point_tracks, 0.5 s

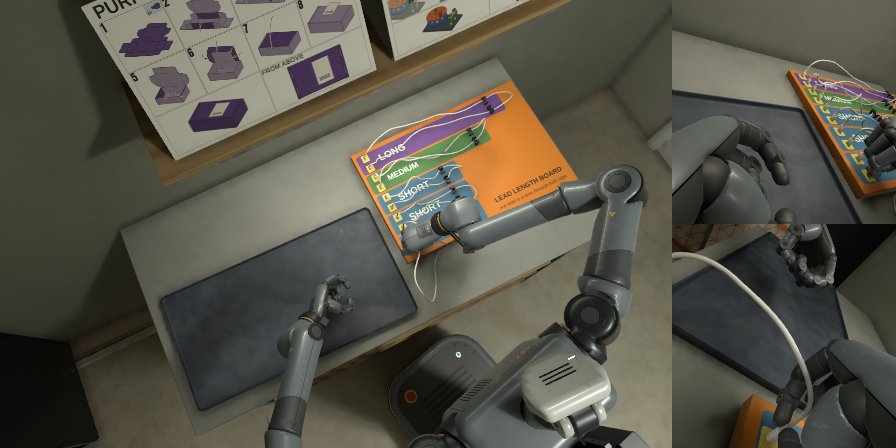R 217 69 1504, -4 29 96, -96 24 -11, 0, tips 13 34 108, 24 49 110, 6 45 64, -14 43 56. L 40 185 1427, 86 -4 52, 32 82 -47, 9, tips 17 -28 107, 26 -64 109, 6 -43 74, -13 -41 66. Base. Camera 1508, -5 -29 -96
0: (419.8, 236.2, 1.389)
1: (415.1, 246.6, 1.505)
2: (408.4, 248.3, 1.503)
3: (0.013, 0.034, 0.108)
4: (0.024, 0.049, 0.110)
5: (0.006, 0.045, 0.064)
6: (-0.014, 0.043, 0.056)
10: (310.5, 297.0, 1.365)
11: (351.7, 296.9, 1.420)
12: (348.0, 287.3, 1.434)
13: (0.017, -0.028, 0.107)
14: (0.026, -0.064, 0.109)
15: (0.006, -0.043, 0.074)
16: (-0.013, -0.041, 0.066)
base: (0.000, 0.000, 0.000)

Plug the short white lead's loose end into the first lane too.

0: (419.8, 237.0, 1.397)
1: (415.6, 247.4, 1.513)
2: (408.9, 249.2, 1.511)
3: (0.022, 0.062, 0.090)
4: (0.022, 0.024, 0.085)
6: (-0.013, 0.043, 0.056)
10: (310.3, 296.7, 1.366)
11: (351.5, 296.7, 1.421)
12: (347.8, 287.0, 1.435)
15: (0.006, -0.044, 0.074)
